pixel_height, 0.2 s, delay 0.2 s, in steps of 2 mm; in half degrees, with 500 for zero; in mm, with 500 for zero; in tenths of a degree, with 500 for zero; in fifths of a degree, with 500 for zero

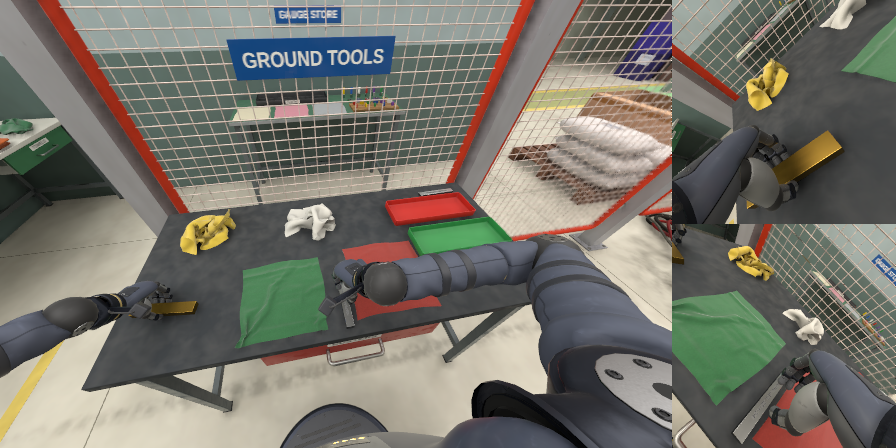R 23 536 286, 0 100 0, -45 0 89, 32, tips 15 23 124, 21 70 125, 4 70 125, -13 71 121, -28 73 109. L -487 611 277, 0 100 0, 7 0 -100, 28, tips 15 -25 124, 21 -68 125, 4 -68 125, -13 -68 122, -28 -64 109. Base. Head -15 45. Camera 1478, 0 71 71, 100 0 0

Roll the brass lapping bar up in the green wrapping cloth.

R344291471500500500501t500500500i500500500m500500500r500500500l500500500 L161307434500500500483t503466486i500521494m501512496r501506498l500500500 B500500500 E500500
